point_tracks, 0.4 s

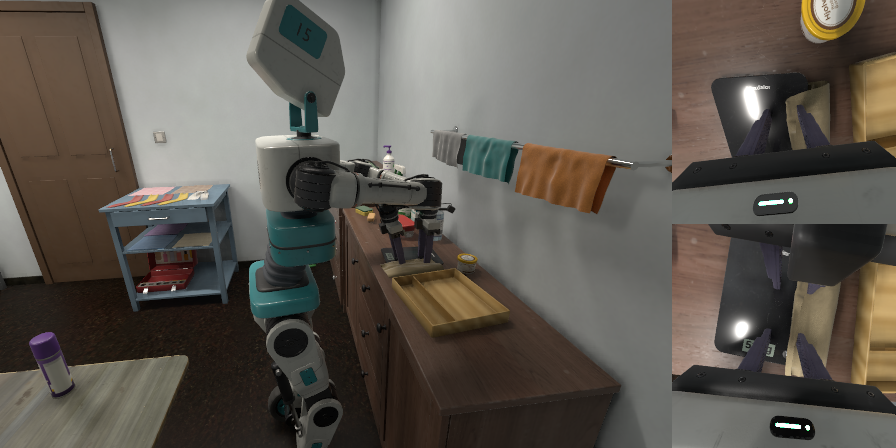R 247 129 1236, 28 88 38, 13 36 -93, 48. L 346 127 1243, 2 93 36, 13 35 -93, 48. Base. Camera 588, -2 -94 -35
0: (392.0, 229.2, 1.191)
1: (395.7, 252.3, 1.268)
2: (401.2, 260.2, 1.205)
10: (425.7, 227.0, 1.200)
11: (426.6, 259.4, 1.212)
12: (419.8, 251.6, 1.275)
base: (0.000, 0.000, 0.000)

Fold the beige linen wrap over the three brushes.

0: (391.6, 228.4, 1.188)
1: (395.7, 252.0, 1.261)
2: (400.5, 258.9, 1.206)
10: (425.7, 226.5, 1.200)
11: (426.2, 258.5, 1.215)
12: (420.1, 251.5, 1.271)
